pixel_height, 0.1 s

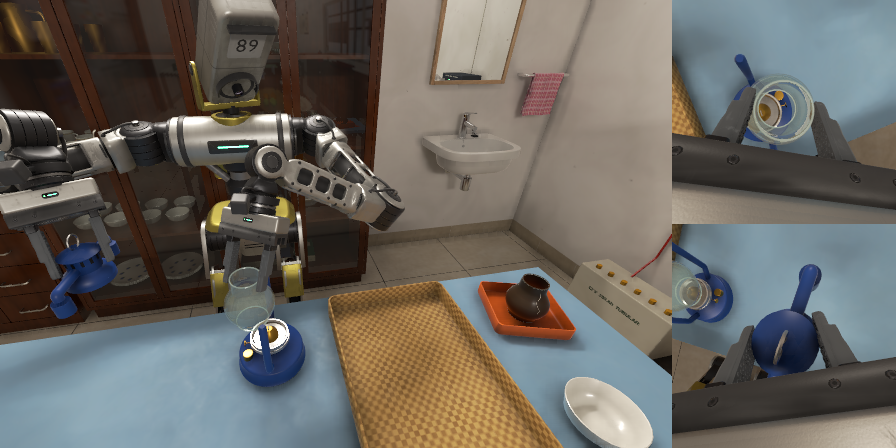R -393 298 373, 32 87 -38, -77 0 -64, 56. L -157 360 406, -17 86 -48, -94 0 34, 57. Base. Camera 581, 0 51 86, 100 -1 0

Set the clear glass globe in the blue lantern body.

R086272284500500500494 L260285203500499500494 B500500500
